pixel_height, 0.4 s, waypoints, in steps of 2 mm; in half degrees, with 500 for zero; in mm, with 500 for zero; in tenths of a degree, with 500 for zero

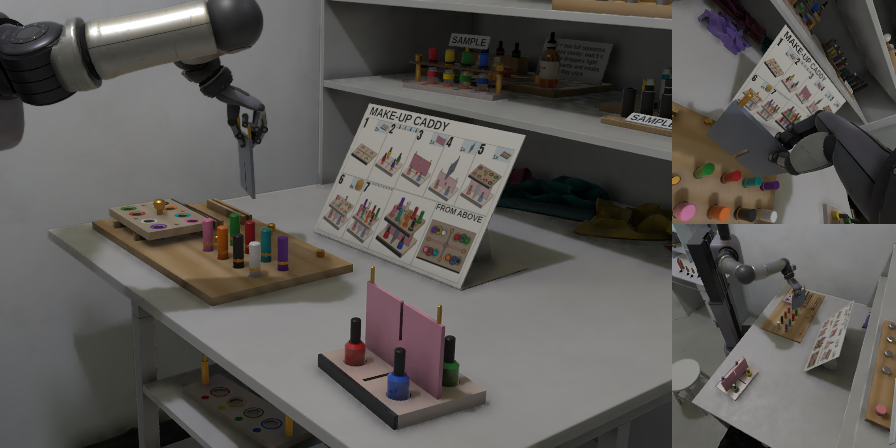R -160 338 1610, 4 100 2, 97 -5 25, 1, tips 12 31 104, 20 44 105, 4 45 105, -8 35 47. Base. Camera 1327, 1 30 96, 100 -2 0

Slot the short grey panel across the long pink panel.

R272139507499531500499t502519492i497490495m500492495r499501499 B500500500
